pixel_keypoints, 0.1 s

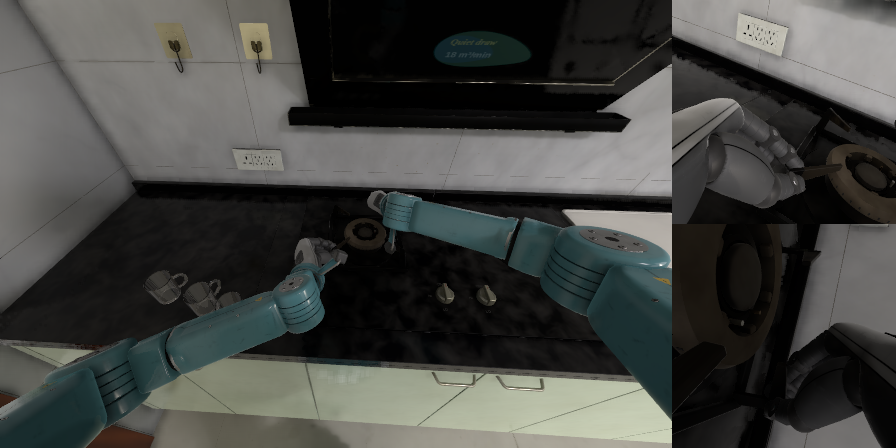R 160 -43 712, 55 11 83, -69 -50 52, 0, tips 14 38 124, 23 53 125, 6 53 126. L -9 65 596, 59 3 80, 69 50 -53, 0, tips 16 -39 124, 24 -54 125, 6 -54 125. Base. Head 0 43. Camera 517, 0 -73 -68

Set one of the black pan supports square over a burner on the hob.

R536466502558481499550474505t500499500i500501500m500501500 L460544502498543501493536501t500501500i500499500m500499500 B500500500
